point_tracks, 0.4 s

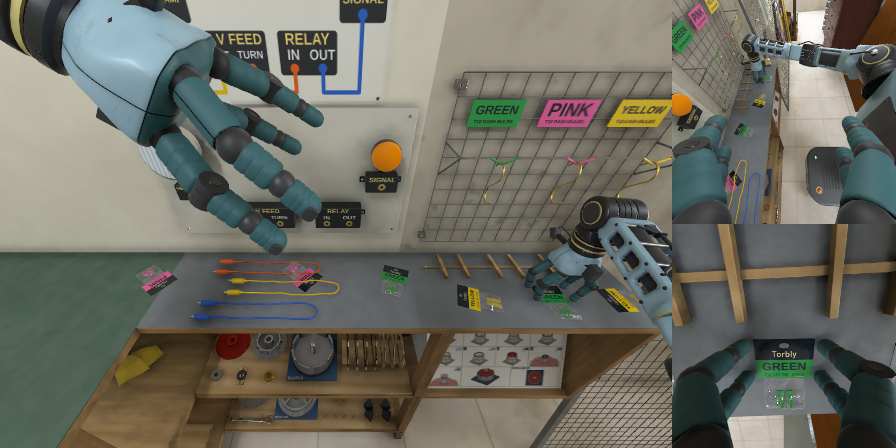R 515 157 619, 0 79 61, 100 2 -3, 66, tips 19 -41 131, 19 41 131, -19 41 131, -19 -41 131. L -34 -48 206, 77 45 44, 2 68 -74, 112, tips 19 66 131, 19 -66 131, -19 -66 131, -19 66 131. Base. Head 0 37. Camera 516, 0 -80 -61
0: (580.0, 252.6, 0.546)
1: (532.6, 288.4, 0.621)
2: (569.6, 289.5, 0.618)
3: (0.019, -0.041, 0.131)
4: (0.019, 0.041, 0.131)
5: (-0.019, 0.041, 0.131)
6: (-0.019, -0.041, 0.131)
10: (120.1, 50.0, 0.153)
11: (281.8, 218.1, 0.158)
12: (298.8, 129.1, 0.255)
13: (0.019, 0.066, 0.131)
14: (0.019, -0.066, 0.131)
15: (-0.019, -0.066, 0.131)
16: (-0.019, 0.066, 0.131)
base: (0.000, 0.000, 0.000)
head: (-0.001, 0.649)

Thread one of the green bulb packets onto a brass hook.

0: (578.7, 253.5, 0.548)
1: (534.6, 289.4, 0.622)
2: (566.1, 290.3, 0.620)
3: (0.019, -0.032, 0.131)
4: (0.019, 0.032, 0.131)
5: (-0.019, 0.032, 0.131)
6: (-0.019, -0.032, 0.131)
10: (119.3, 50.2, 0.153)
11: (281.4, 218.4, 0.157)
12: (298.6, 129.2, 0.254)
